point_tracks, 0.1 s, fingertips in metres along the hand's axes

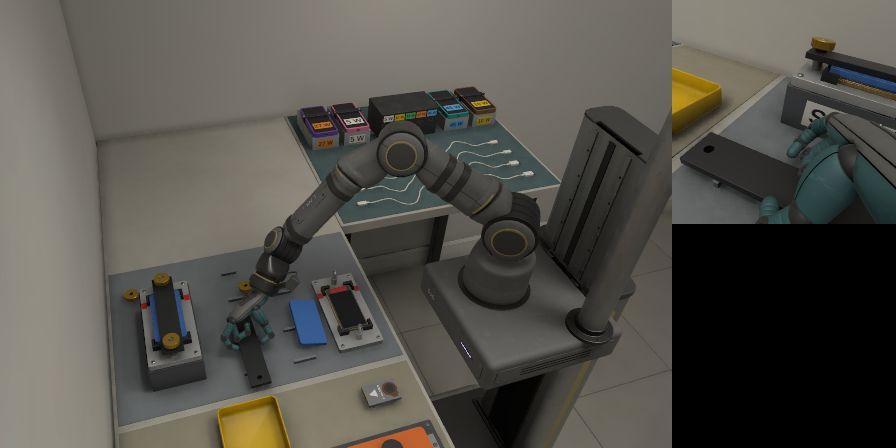R -172 249 1203, 16 98 13, -94 19 -28, 28, tips 12 11 92, 13 67 92, 5 37 54. Base. Camera 988, 4 -77 -64
0: (238.1, 289.4, 1.187)
1: (260.8, 344.2, 1.209)
2: (237.2, 350.2, 1.196)
3 thumb: (0.012, 0.011, 0.092)
4 index: (0.013, 0.067, 0.092)
5 middle: (0.005, 0.037, 0.054)
base: (0.000, 0.000, 0.000)

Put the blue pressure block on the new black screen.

0: (243.4, 280.3, 1.182)
1: (270.2, 334.7, 1.206)
2: (237.5, 342.7, 1.188)
3 thumb: (0.013, -0.002, 0.102)
4 index: (0.012, 0.081, 0.104)
5 middle: (0.005, 0.037, 0.059)
